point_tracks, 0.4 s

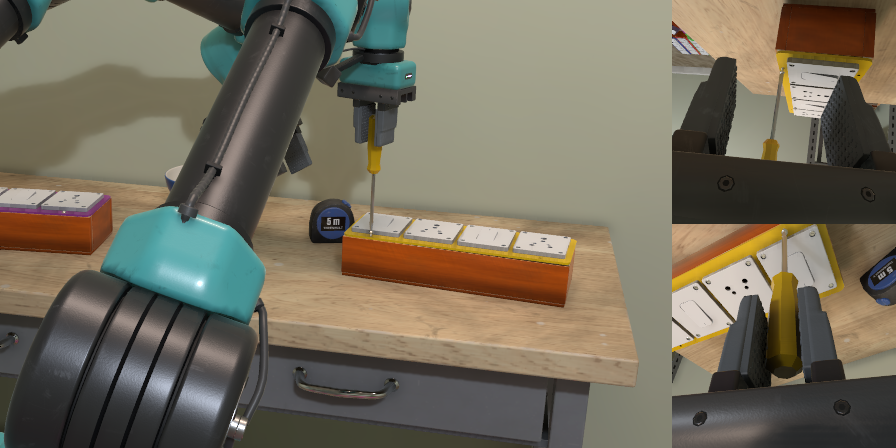R 54 -124 1342, -3 95 31, -84 -19 51, 20. L -73 -86 1428, 40 91 -3, 53 -21 83, 57. Camera 506, 3 -95 -31
0: (377.6, 46.3, 1.305)
1: (386.2, 135.5, 1.332)
2: (361.2, 131.3, 1.353)
10: (252.8, 90.6, 1.431)
11: (299.7, 160.7, 1.459)
12: (270.2, 168.8, 1.396)

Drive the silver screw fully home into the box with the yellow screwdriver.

0: (377.8, 44.1, 1.305)
1: (380.5, 132.1, 1.338)
2: (367.1, 130.4, 1.345)
